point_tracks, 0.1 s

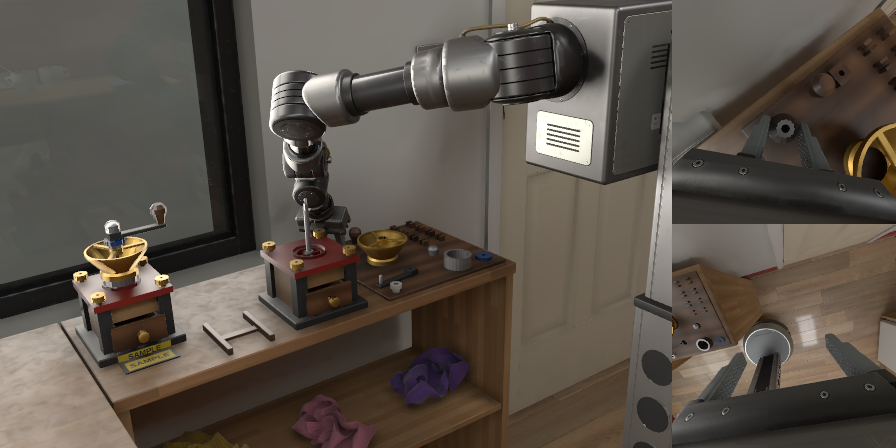R 546 -351 1756, 5 94 35, 85 -22 47, 110. L -9 51 1747, 21 64 74, 94 7 -33, 38. Base. Camera 674, -5 -94 -35
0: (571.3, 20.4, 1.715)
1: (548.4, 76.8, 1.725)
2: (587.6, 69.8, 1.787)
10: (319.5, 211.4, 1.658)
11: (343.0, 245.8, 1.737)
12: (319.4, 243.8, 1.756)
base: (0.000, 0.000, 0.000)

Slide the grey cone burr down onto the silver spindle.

0: (571.2, 20.4, 1.715)
1: (548.3, 76.8, 1.725)
2: (587.6, 69.7, 1.787)
10: (319.7, 210.0, 1.656)
11: (335.3, 243.9, 1.742)
12: (327.2, 243.2, 1.748)
